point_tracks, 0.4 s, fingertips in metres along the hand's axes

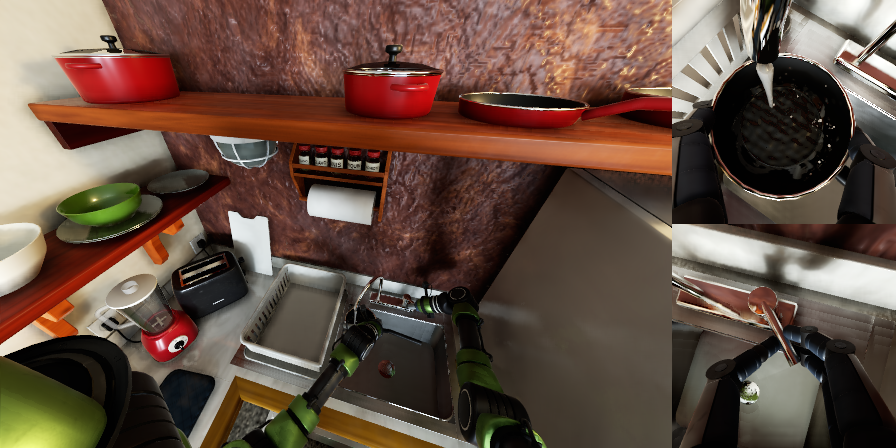R 338 346 941, -5 38 92, 100 -5 7, 1, tips 0 -11 144, 12 8 146, -12 7 146. L 98 394 882, -14 25 96, 97 -14 18, 118, tips 0 70 146, 12 -67 147, -12 -64 148. Camera 1069, 0 -80 -60
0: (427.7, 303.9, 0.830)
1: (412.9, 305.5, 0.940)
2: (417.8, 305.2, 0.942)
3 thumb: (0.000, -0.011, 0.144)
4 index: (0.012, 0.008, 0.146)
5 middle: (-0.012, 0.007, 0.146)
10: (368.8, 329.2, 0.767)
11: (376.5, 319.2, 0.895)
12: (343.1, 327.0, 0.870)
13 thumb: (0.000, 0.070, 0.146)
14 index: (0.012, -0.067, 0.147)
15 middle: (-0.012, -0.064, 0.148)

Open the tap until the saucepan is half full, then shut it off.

0: (428.9, 302.4, 0.830)
1: (414.5, 304.0, 0.941)
2: (419.1, 303.7, 0.942)
3 thumb: (0.000, 0.016, 0.129)
4 index: (0.012, -0.015, 0.134)
5 middle: (-0.012, -0.013, 0.135)
10: (368.9, 329.1, 0.766)
11: (374.9, 319.5, 0.893)
12: (345.0, 326.5, 0.870)
13 thumb: (0.000, 0.041, 0.151)
14 index: (0.012, -0.032, 0.152)
15 middle: (-0.012, -0.040, 0.151)
